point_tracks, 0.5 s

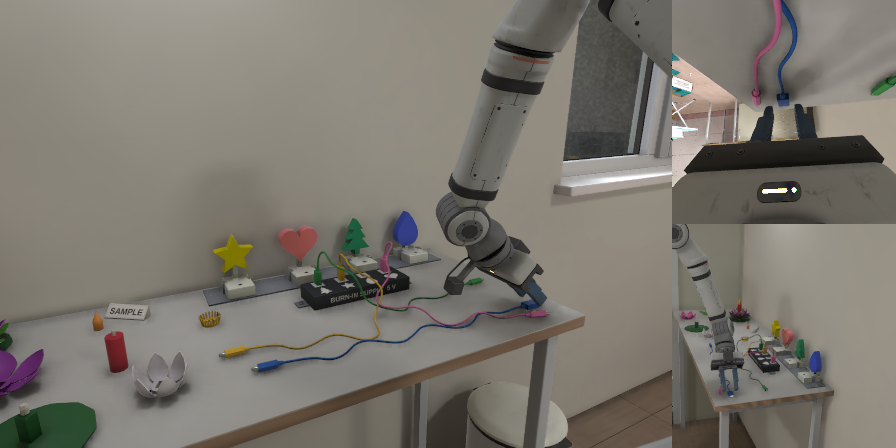R 348 125 739, 68 60 43, -37 -23 90, 30. Camera 339, -2 -97 -25
0: (494.9, 254.4, 0.687)
1: (540.2, 297.7, 0.716)
2: (518.2, 287.2, 0.761)

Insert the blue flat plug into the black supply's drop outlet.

0: (494.1, 262.1, 0.690)
1: (539.3, 305.0, 0.719)
2: (517.4, 294.1, 0.764)
